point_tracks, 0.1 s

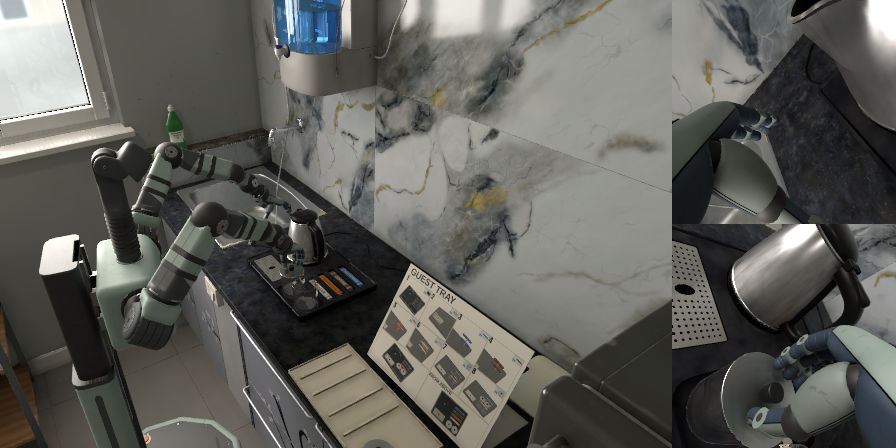R -148 137 1735, 3 86 51, 46 -46 76, 40, tips 13 13 104, 18 65 105, 3 66 105, -11 66 103. L -221 -19 2000, 2 86 51, -79 33 -52, 81, tips 12 19 99, 17 -97 101, 3 -98 100, -11 -99 97. Base. Camera 1928, -3 -86 -50
0: (287.2, 233.7, 1.674)
1: (285.0, 269.6, 1.712)
2: (294.7, 260.0, 1.758)
3: (0.013, 0.013, 0.104)
4: (0.018, 0.065, 0.105)
5: (0.003, 0.066, 0.105)
6: (-0.011, 0.066, 0.103)
10: (274.0, 189.7, 1.940)
11: (265.2, 222.4, 1.974)
12: (287.8, 213.9, 2.026)
13: (0.012, 0.019, 0.099)
14: (0.017, -0.097, 0.101)
15: (0.003, -0.098, 0.100)
16: (-0.011, -0.099, 0.097)
base: (0.000, 0.000, 0.000)

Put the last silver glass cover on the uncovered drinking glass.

0: (287.4, 229.7, 1.660)
1: (285.3, 265.9, 1.698)
2: (295.0, 256.4, 1.744)
4: (0.018, 0.065, 0.106)
6: (-0.010, 0.066, 0.103)
10: (274.0, 189.8, 1.939)
11: (265.3, 222.4, 1.974)
12: (287.7, 213.9, 2.026)
13: (0.013, 0.019, 0.099)
14: (0.017, -0.100, 0.098)
